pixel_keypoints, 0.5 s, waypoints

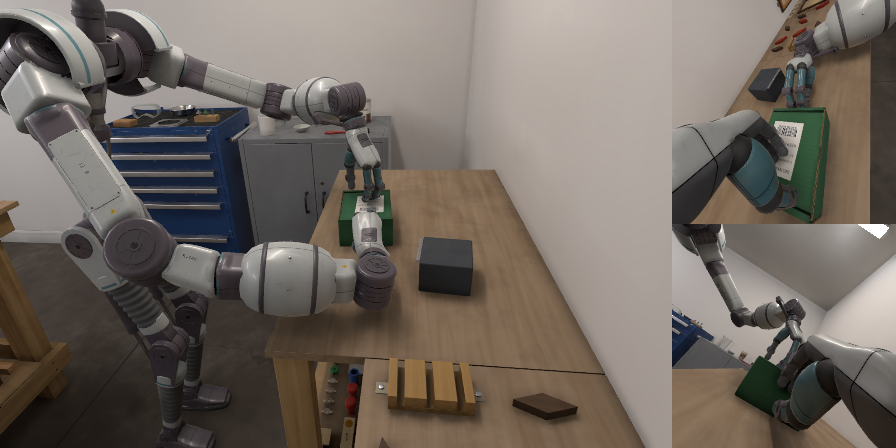R 76 31 1061, 10 13 99, 0 -99 13, 23, tips 21 36 153, 30 79 155, 6 80 154. L 67 -98 1191, -6 81 59, -58 -50 64, 50, tips 21 -23 153, 30 -94 154, 6 -93 155. Base. Camera 559, -6 -89 -45

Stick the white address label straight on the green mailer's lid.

R528508500529527500529507499t500500500m500500500 L525403462513451468530472462t500500500i501490501m500495500 B500500500
